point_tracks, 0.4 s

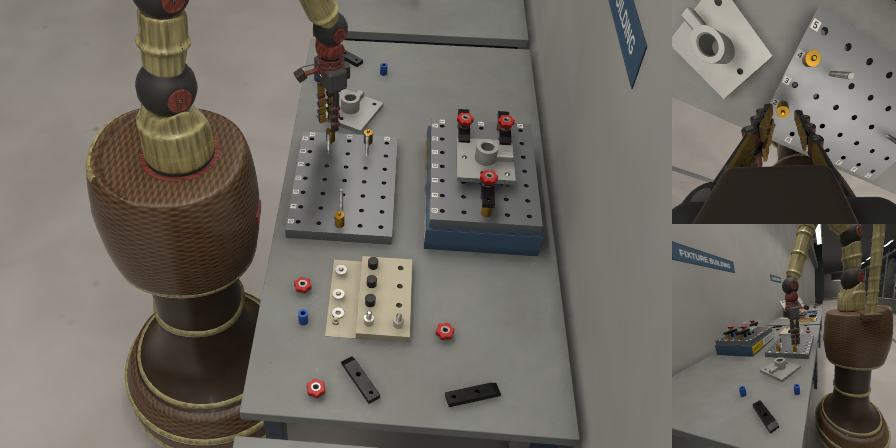R -14 -271 2026, 0 67 74, 43 67 -61, 34. Base. Camera 1427, 0 -67 -74
0: (329.6, 81.4, 1.937)
1: (325.4, 112.5, 2.043)
2: (334.2, 124.8, 2.010)
base: (0.000, 0.000, 0.000)

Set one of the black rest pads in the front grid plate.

0: (345.9, 86.1, 1.865)
1: (340.1, 117.8, 1.971)
2: (350.6, 131.2, 1.937)
